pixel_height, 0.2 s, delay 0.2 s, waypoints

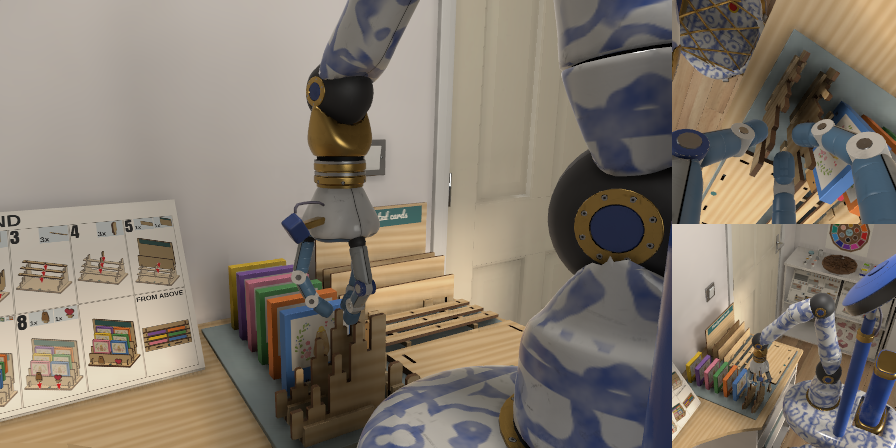R 4 208 541, 0 100 1, -49 -1 87, 21, tips 0 -23 145, 14 8 144, -14 8 144. Base. Camera 382, 0 19 98, 100 1 0

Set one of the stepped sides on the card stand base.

R339307173500501501509t500500501i506504502m494504502 B500501500
